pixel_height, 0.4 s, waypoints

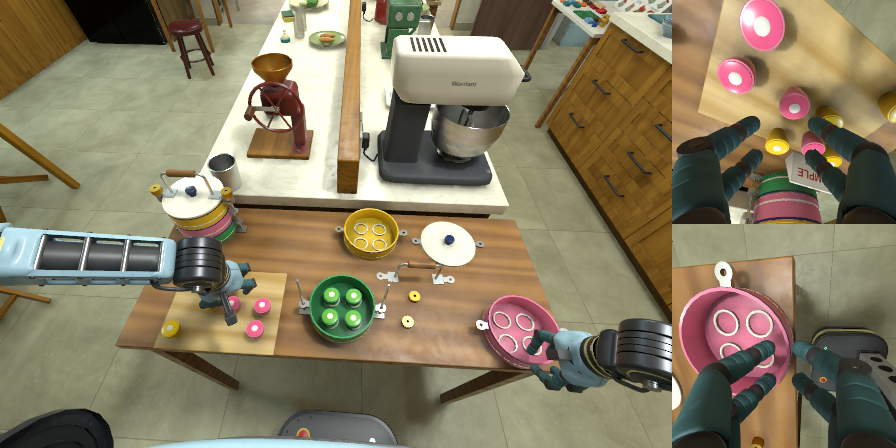R 407 608 128, 2 99 17, -9 17 -98, 15, tips 19 -16 131, 19 16 131, -19 16 131, -19 -16 131. L -237 597 272, -13 96 25, -89 0 -45, 44, tips 19 30 131, 19 -30 131, -19 -29 131, -19 30 131. Base. Head 4 53. Camera 683, 0 80 61, 100 0 0

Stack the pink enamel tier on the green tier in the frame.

R532364034500500500501t500500500i500500500m500500500r500500500 L229288086t500500500i500500500m500500500r500500500 B500500500 E500500
